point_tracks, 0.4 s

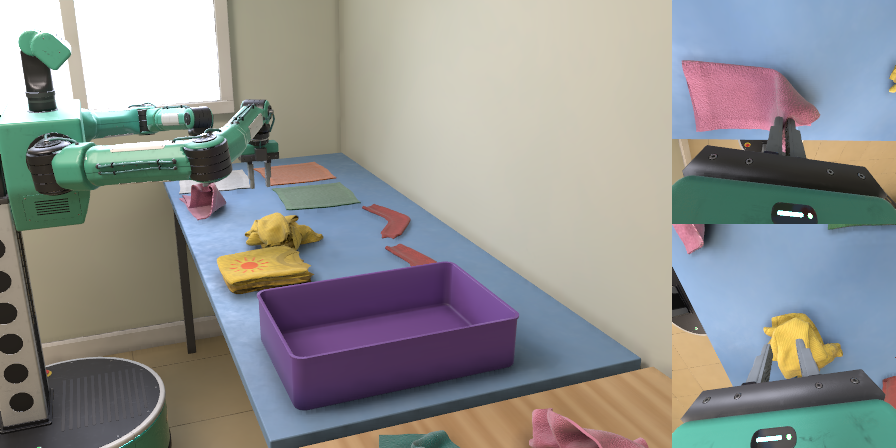R -221 -119 2054, 2 94 34, 95 -13 29, 35. L -422 -133 2284, 8 99 13, 32 10 -94, 6. Base. Camera 740, -2 -94 -34
0: (256.7, 141.9, 2.013)
1: (249.8, 183.3, 2.046)
2: (268.3, 181.2, 2.062)
10: (200.6, 144.7, 2.268)
11: (205.1, 182.1, 2.272)
12: (203.9, 181.7, 2.296)
base: (0.000, 0.000, 0.000)

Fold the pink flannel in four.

0: (256.5, 141.8, 2.013)
1: (249.6, 183.2, 2.046)
2: (268.1, 181.1, 2.062)
10: (202.2, 148.7, 2.250)
11: (206.8, 186.4, 2.260)
12: (205.5, 185.5, 2.285)
